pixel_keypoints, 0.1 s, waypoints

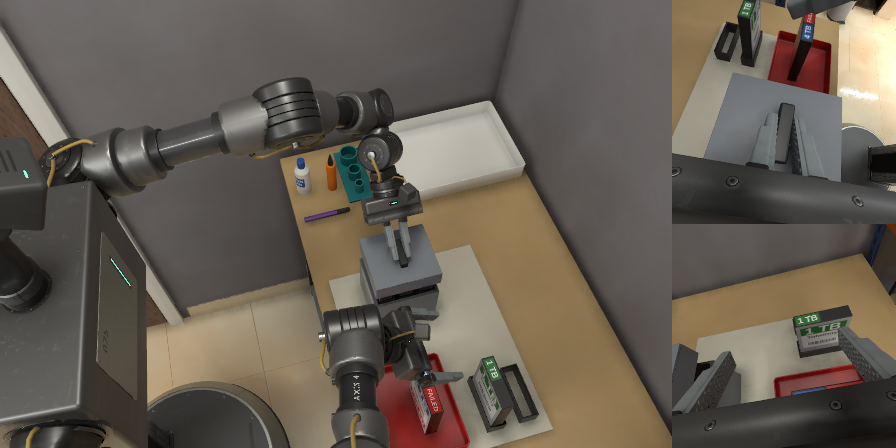R 194 220 1101, 80 13 59, 27 80 -53, 110. L 130 57 1226, 21 95 21, -97 24 -10, 15. Base. Camera 1301, -4 -54 -84

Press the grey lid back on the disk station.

R556677500594632500618729500 L552455499559542500567538498 B500500500
